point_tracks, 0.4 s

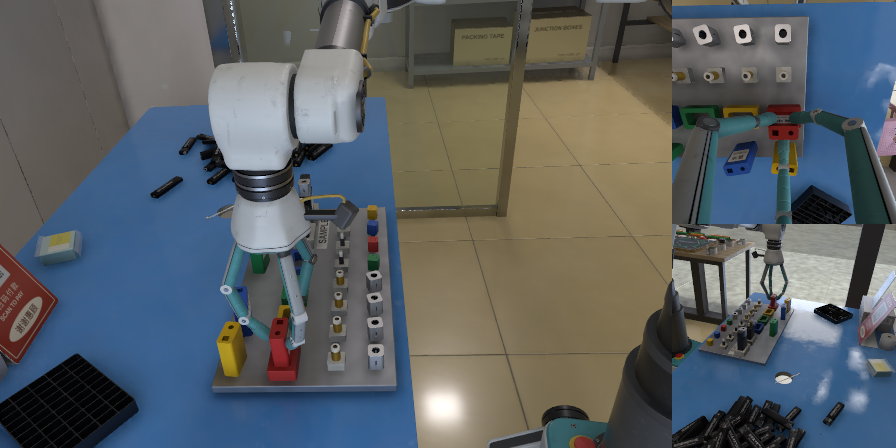R -63 133 670, 4 84 55, -55 48 -69, 22, tips 0 -17 199, 14 7 198, -18 10 200. Base. Camera 538, -6 -84 -54
0: (273.2, 252.4, 0.604)
1: (294.0, 321.1, 0.685)
2: (272.8, 342.4, 0.655)
3: (0.000, -0.017, 0.199)
4: (0.014, 0.007, 0.198)
5: (-0.018, 0.010, 0.200)
base: (0.000, 0.000, 0.000)

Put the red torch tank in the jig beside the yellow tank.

0: (273.7, 255.7, 0.607)
1: (290.7, 327.4, 0.682)
2: (276.9, 341.4, 0.663)
3: (0.000, -0.015, 0.198)
4: (0.011, 0.007, 0.198)
5: (-0.011, 0.006, 0.198)
